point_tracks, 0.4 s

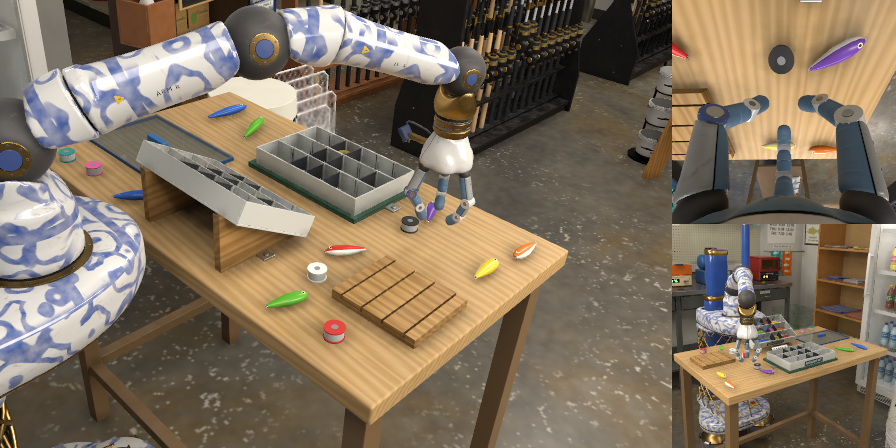R 177 -23 1154, -6 84 54, 96 -10 27, 39, tips 0 -28 146, 23 14 147, -24 14 147. Base. Camera 647, 6 -84 -53
0: (447.3, 147.3, 1.090)
1: (421.0, 211.1, 1.147)
2: (452.2, 207.9, 1.162)
3: (0.000, -0.028, 0.146)
4: (0.023, 0.014, 0.147)
5: (-0.024, 0.014, 0.147)
base: (0.000, 0.000, 0.000)

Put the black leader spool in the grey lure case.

0: (431.9, 141.0, 1.104)
1: (406.7, 204.3, 1.161)
2: (437.6, 201.3, 1.177)
4: (0.024, 0.014, 0.147)
5: (-0.024, 0.014, 0.146)
